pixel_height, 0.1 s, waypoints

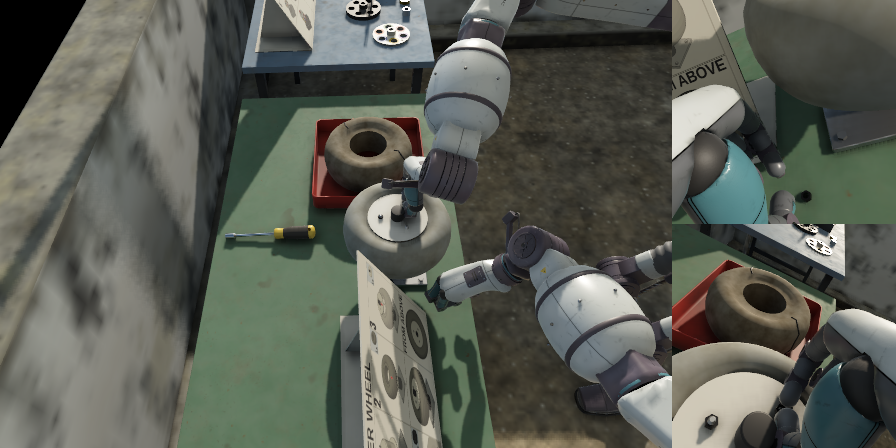R 119 869 709, -14 99 0, 7 1 100, 0, tips 24 46 134, 28 69 135, 9 56 78. L 214 1009 547, -3 99 13, 97 0 24, 6, tips 24 -39 133, 26 -77 136, 8 -54 93. Base. Camera 1043, -4 80 60, 100 4 0

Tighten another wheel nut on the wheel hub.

R406204173500487500501t500499500i500501501m500500501 L451298035500500500501t500500500i500500500m500500500 B500500500
